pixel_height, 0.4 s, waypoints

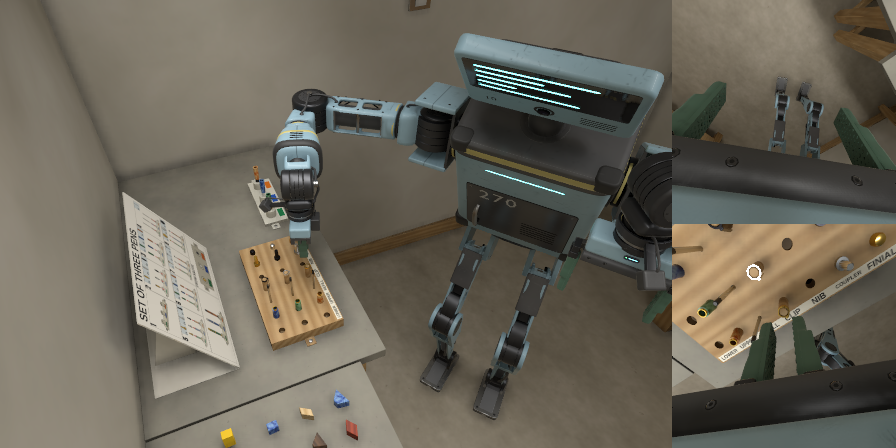R -100 856 824, 0 100 1, -1 -1 100, 19. L 395 576 444, 0 100 0, -85 0 53, 110. Base. Camera 988, -1 68 73, 100 2 0

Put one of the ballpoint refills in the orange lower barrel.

R310262125499500500500 L604296412 B500500500
